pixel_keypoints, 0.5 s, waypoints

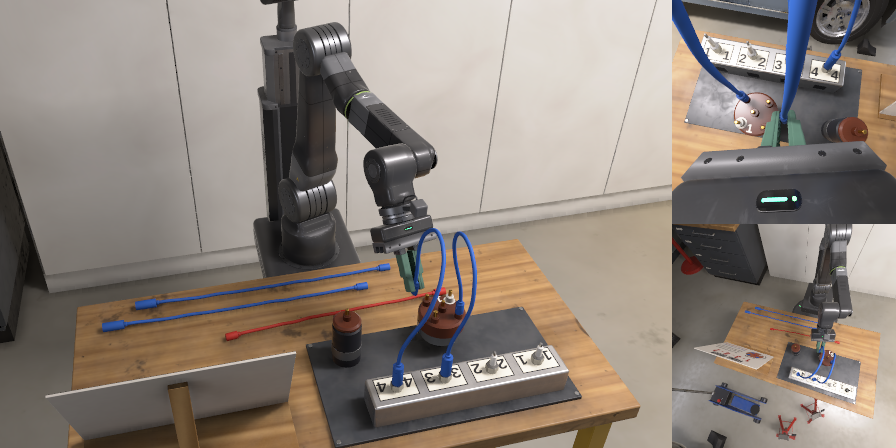R 146 112 1328, 22 97 8, -87 24 -42, 10. Base. Camera 1043, 0 -80 -59

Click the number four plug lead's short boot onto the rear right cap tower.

R582515498603605496594610499 B500500500
